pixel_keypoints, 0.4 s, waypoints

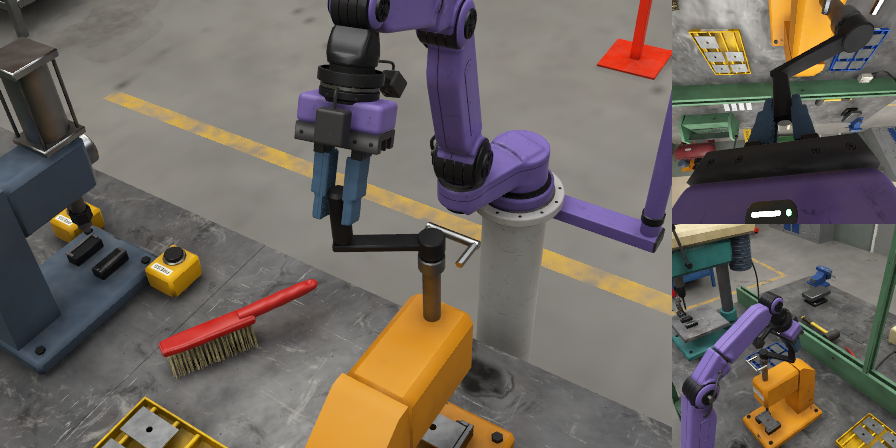R 1 -16 871, -10 95 31, 91 21 -35, 23. Camera 1051, -9 -74 -67

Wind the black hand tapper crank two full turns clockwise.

R548253562528407554544411564
